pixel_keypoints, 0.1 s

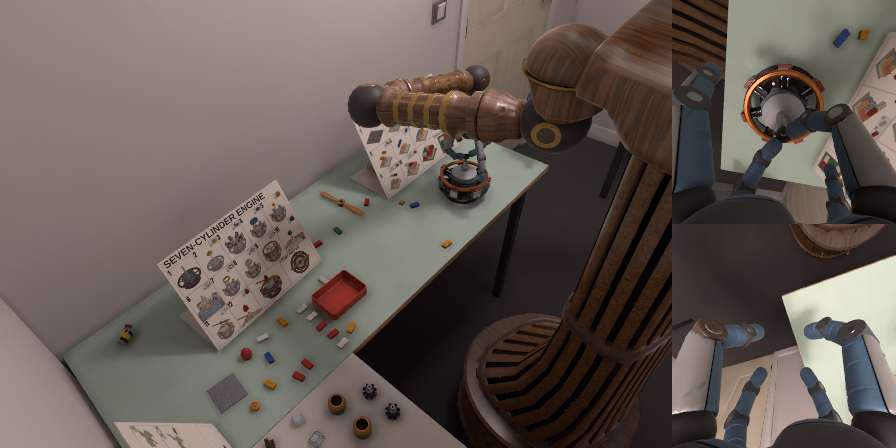R 739 -347 1757, 9 71 70, -94 -17 29, 83, tips 0 -51 178, 52 0 179, 0 51 178, -52 0 179. L 434 -223 1630, 8 72 69, -96 24 -13, 16, tips 0 18 162, 116 0 177, 0 -18 162, -116 0 177. Base. Camera 1965, -9 -71 -70

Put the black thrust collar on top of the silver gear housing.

R710311500t500500500i500500500m500499500r500500500 L632355503625402503631400502t500495497i500500500m500507496r500500500 B500500500
